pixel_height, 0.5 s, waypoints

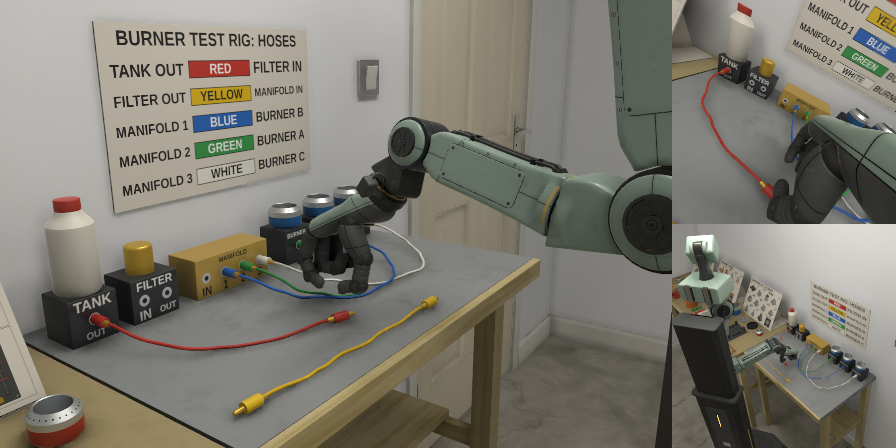R -13 339 890, -9 99 -13, -75 1 66, 16, tips 22 32 128, 23 81 130, 7 52 89, -13 49 79. Base. Camera 383, -1 25 97, 100 2 0

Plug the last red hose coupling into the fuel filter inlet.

R348298028503483503501t499500500i500500500m500500499r500500499 B500500500
